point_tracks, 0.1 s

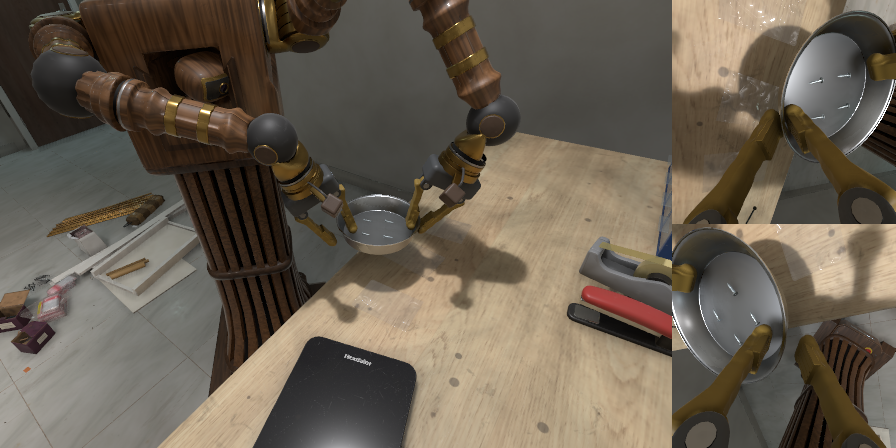R 6 11 643, 46 62 64, -84 54 8, 26. L 145 -3 650, -39 70 60, -92 -34 -20, 3. Camera 499, -6 -79 -61
0: (303.7, 182.7, 0.567)
1: (349.3, 222.2, 0.642)
2: (327.5, 236.2, 0.645)
10: (455.6, 168.4, 0.578)
11: (410.5, 219.2, 0.647)
12: (421.9, 223.7, 0.652)

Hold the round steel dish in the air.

0: (303.6, 182.6, 0.567)
1: (349.3, 222.3, 0.641)
2: (327.5, 236.2, 0.645)
10: (455.6, 168.4, 0.578)
11: (411.2, 219.5, 0.647)
12: (421.0, 223.3, 0.651)
